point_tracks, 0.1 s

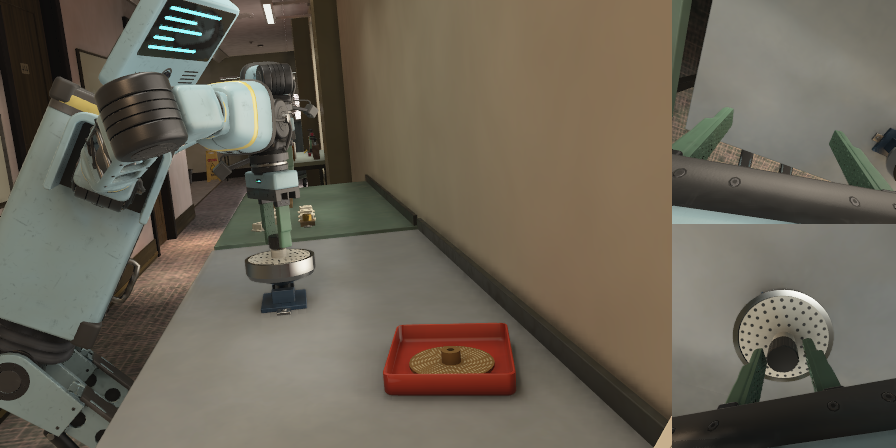R -103 26 1139, 10 98 17, -55 -9 83, 42. L -119 -119 1471, 9 98 17, 27 14 -95, 110. Base. Camera 333, -9 -98 -17
0: (269.1, 170.5, 1.118)
1: (285.5, 239.8, 1.113)
2: (268.7, 236.0, 1.164)
10: (277.5, 118.3, 1.450)
11: (288.8, 173.1, 1.409)
12: (277.9, 169.3, 1.533)
base: (0.000, 0.000, 0.000)

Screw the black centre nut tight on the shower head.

0: (268.9, 170.6, 1.118)
1: (291.4, 238.1, 1.123)
2: (262.4, 237.7, 1.154)
10: (277.5, 118.2, 1.450)
11: (288.8, 173.1, 1.409)
12: (277.9, 169.3, 1.532)
